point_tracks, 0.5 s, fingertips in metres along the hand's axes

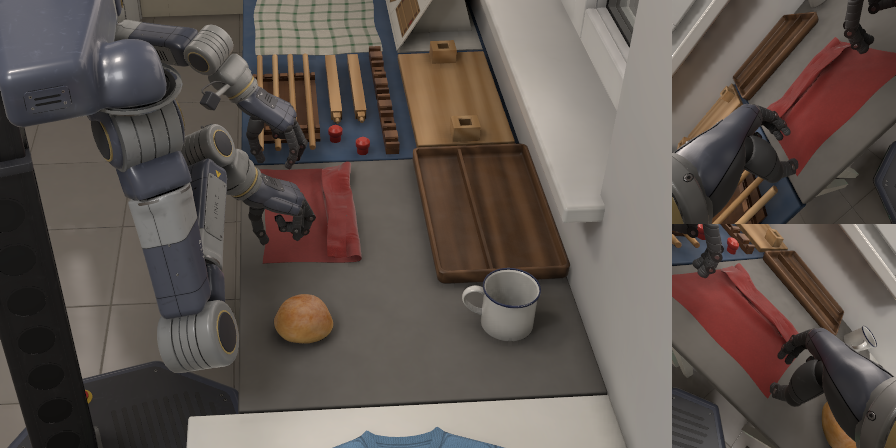R -94 16 1737, 0 78 63, 94 -21 26, 39, tips 15 20 124, 24 74 125, 6 74 125, -10 41 66, -21 39 59. L -112 -122 1907, 1 77 63, -98 -11 15, 39, tips 15 -20 124, 24 -73 125, 6 -74 126, -10 -40 66, -21 -39 59. Base. Camera 1155, 0 -78 -63
0: (276.1, 175.1, 1.662)
1: (262.1, 236.4, 1.730)
2: (295.7, 228.8, 1.745)
3 thumb: (0.015, 0.020, 0.124)
4 index: (0.024, 0.074, 0.125)
5 middle: (0.006, 0.074, 0.125)
6 ring: (-0.010, 0.041, 0.066)
7 little: (-0.021, 0.039, 0.059)
10: (271.4, 101.9, 1.831)
11: (258.9, 155.4, 1.911)
12: (289.9, 158.7, 1.902)
13 thumb: (0.015, -0.020, 0.124)
14 index: (0.024, -0.073, 0.125)
15 middle: (0.006, -0.074, 0.126)
16 ring: (-0.010, -0.040, 0.066)
17 little: (-0.021, -0.039, 0.059)
base: (0.000, 0.000, 0.000)

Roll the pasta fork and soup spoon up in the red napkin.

0: (276.7, 180.7, 1.671)
1: (262.5, 241.4, 1.739)
2: (296.0, 234.0, 1.754)
4 index: (0.024, 0.073, 0.125)
6 ring: (-0.010, 0.041, 0.065)
7 little: (-0.021, 0.039, 0.060)
10: (273.3, 107.9, 1.838)
11: (260.7, 160.9, 1.918)
12: (291.4, 164.4, 1.909)
16 ring: (-0.010, -0.040, 0.065)
